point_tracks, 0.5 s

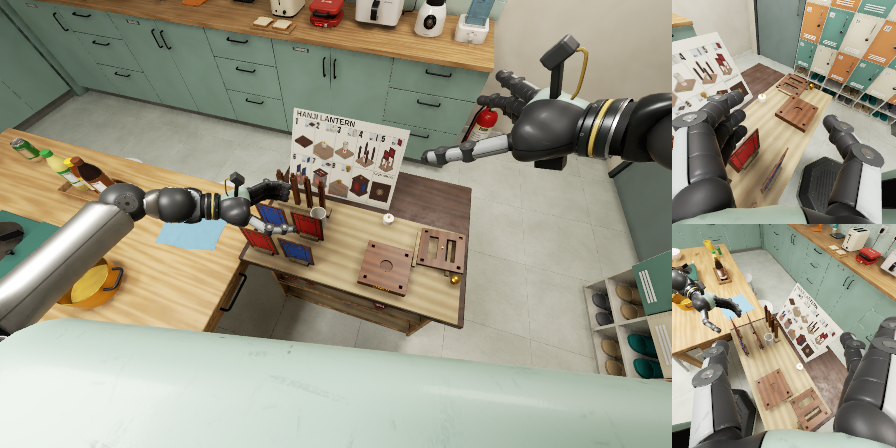R 194 -150 405, -58 -30 76, 69 -68 26, 126, tips 0 -76 145, 23 102 130, 0 74 147, -23 102 130. L -121 -35 637, 91 2 41, 23 81 -54, 92, tips 0 57 146, 23 -53 147, 0 -53 147, -23 -53 147. Base. Head 6 58. Camera 852, 0 -52 -85
0: (555.5, 127.4, 0.314)
1: (432.7, 154.7, 0.386)
2: (486.2, 99.3, 0.424)
3: (0.000, -0.076, 0.145)
4: (0.023, 0.102, 0.130)
5: (0.000, 0.074, 0.147)
6: (-0.023, 0.102, 0.130)
10: (231.8, 206.4, 0.588)
11: (288.0, 227.3, 0.607)
12: (282.2, 191.2, 0.667)
13: (0.000, 0.057, 0.146)
14: (0.023, -0.053, 0.147)
15: (0.000, -0.053, 0.147)
16: (-0.023, -0.053, 0.147)
base: (0.000, 0.000, 0.000)
head: (0.097, 1.016)

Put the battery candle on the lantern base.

0: (556.1, 127.5, 0.314)
1: (433.3, 154.6, 0.386)
2: (486.6, 99.2, 0.424)
3: (0.000, -0.075, 0.145)
4: (0.023, 0.103, 0.129)
6: (-0.023, 0.103, 0.129)
10: (282.2, 216.5, 0.652)
11: (327.4, 243.4, 0.659)
12: (328.5, 209.1, 0.714)
13: (0.000, 0.050, 0.145)
14: (0.023, -0.048, 0.147)
15: (0.000, -0.048, 0.147)
16: (-0.023, -0.048, 0.147)
